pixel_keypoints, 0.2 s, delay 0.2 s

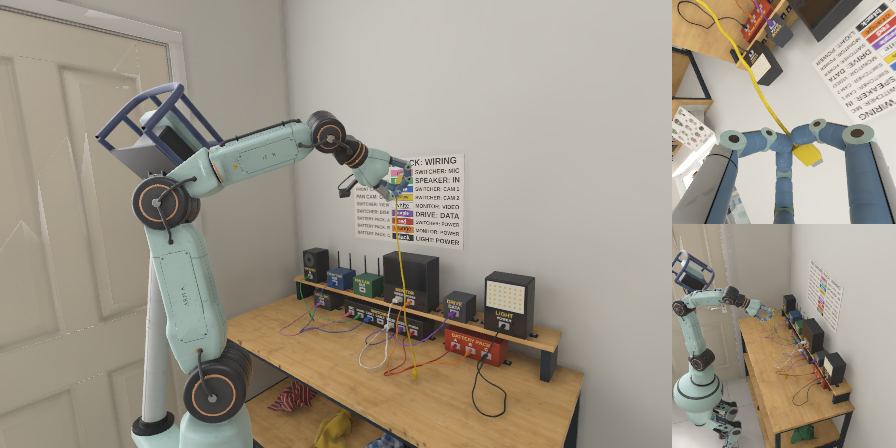R 162 -83 834, 73 43 52, 16 -86 49, 5, tips 0 1 132, 15 8 132, -11 6 132. Base. Camera 628, -5 -99 -15

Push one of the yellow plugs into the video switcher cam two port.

R526376492561415497561406492t500502499i496498498m504498498
